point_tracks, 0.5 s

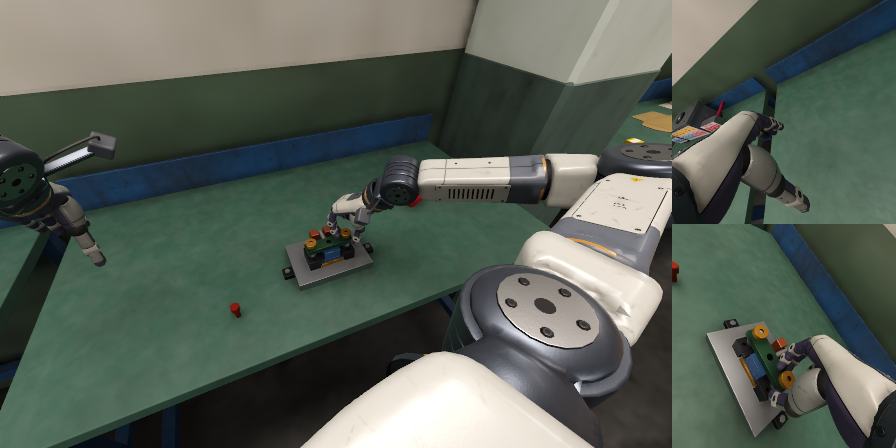R 26 28 681, 0 73 69, -81 -40 42, 32, tips 17 26 124, 24 70 125, 7 76 126, -10 41 66, -21 39 60. L -412 27 460, 0 73 68, 72 47 -51, 96, tips 15 12 123, 21 -106 124, 4 -106 125, -13 -107 122, -28 -104 102. Base. Head -46 43. Camera 586, 0 -73 -68
0: (347.1, 195.7, 0.598)
1: (354.5, 239.0, 0.670)
2: (337.0, 230.1, 0.692)
3: (0.017, 0.026, 0.124)
4: (0.024, 0.070, 0.125)
5: (0.007, 0.076, 0.126)
6: (-0.010, 0.041, 0.066)
7: (-0.021, 0.039, 0.060)
10: (33.1, 178.3, 0.378)
11: (96.9, 257.8, 0.431)
12: (78.3, 222.5, 0.489)
13: (0.015, 0.012, 0.123)
14: (0.021, -0.106, 0.124)
15: (0.004, -0.106, 0.125)
16: (-0.013, -0.107, 0.122)
17: (-0.028, -0.104, 0.102)
base: (0.000, 0.000, 0.000)
head: (-0.804, 0.752)

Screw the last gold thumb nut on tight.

0: (345.7, 191.9, 0.611)
1: (353.1, 234.7, 0.682)
2: (336.5, 226.4, 0.704)
3: (0.015, 0.024, 0.124)
4: (0.024, 0.069, 0.125)
5: (0.007, 0.069, 0.125)
10: (32.9, 178.6, 0.379)
11: (96.6, 257.8, 0.431)
12: (78.1, 222.7, 0.490)
base: (0.000, 0.000, -0.001)
head: (-0.803, 0.751)
